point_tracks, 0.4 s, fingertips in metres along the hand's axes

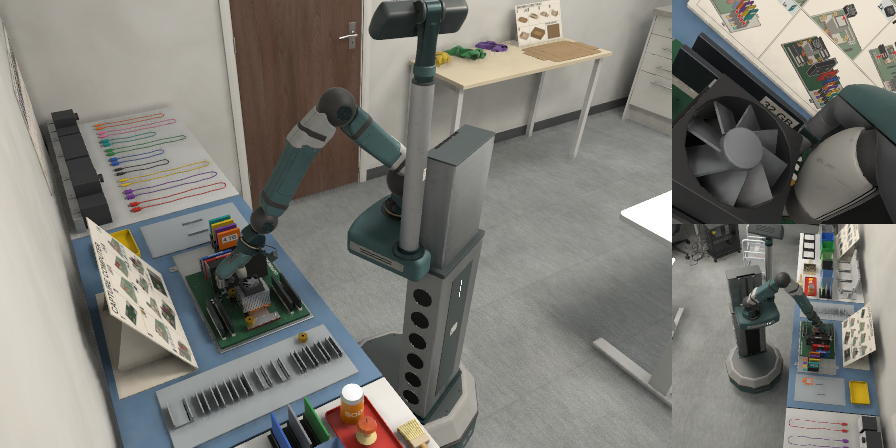R -289 194 1504, 1 82 57, -91 24 -33, 7, tips 15 31 125, 15 62 125, 7 43 74. Base. Camera 1064, -1 -82 -57
0: (227.3, 258.4, 1.436)
1: (237.1, 290.5, 1.508)
2: (227.9, 293.1, 1.499)
3 thumb: (0.015, 0.031, 0.125)
4 index: (0.015, 0.062, 0.125)
5 middle: (0.007, 0.043, 0.074)
base: (0.000, 0.000, 0.000)

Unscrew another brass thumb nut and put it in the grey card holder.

0: (222.1, 253.5, 1.453)
1: (231.8, 285.6, 1.525)
2: (223.0, 287.8, 1.518)
3 thumb: (0.015, 0.032, 0.124)
4 index: (0.016, 0.061, 0.126)
5 middle: (0.006, 0.043, 0.075)
base: (0.000, 0.000, 0.001)
